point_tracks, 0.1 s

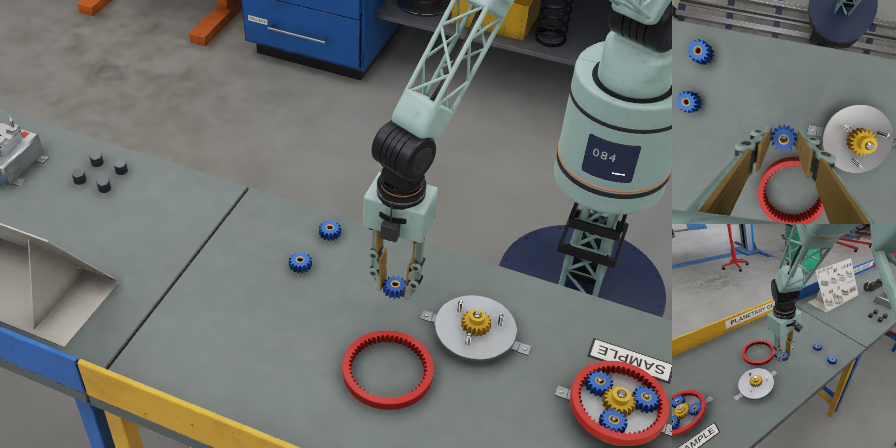R 119 114 1873, 0 72 69, 92 27 -28, 49. Camera 1479, -1 -71 -70
0: (397.3, 237.5, 1.790)
1: (378.6, 275.1, 1.883)
2: (410.8, 285.0, 1.864)

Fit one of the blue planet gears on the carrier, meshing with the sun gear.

0: (416.6, 240.9, 1.757)
1: (398.9, 279.5, 1.849)
2: (427.4, 287.9, 1.833)
